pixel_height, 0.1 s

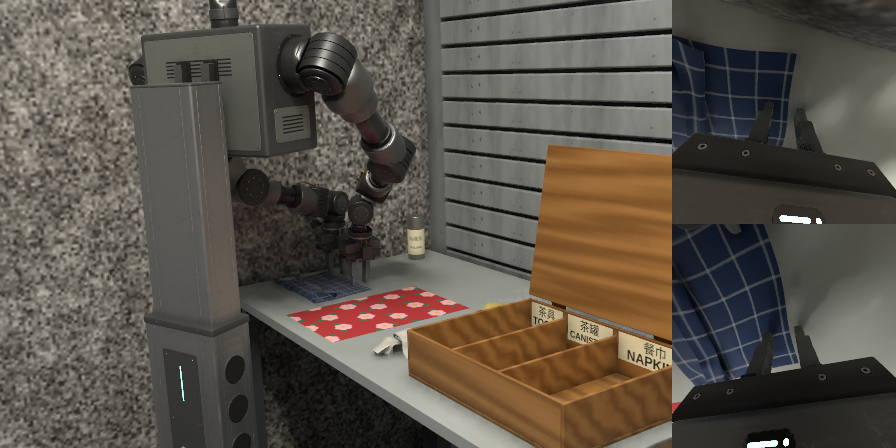R 32 618 2144, -6 99 11, 87 0 49, 30. L -32 620 2256, 0 100 0, 87 0 49, 30. Base. Camera 639, -1 21 98, 100 6 0

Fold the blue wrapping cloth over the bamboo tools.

R358279019500500500500 L336271017500500500500 B500500500
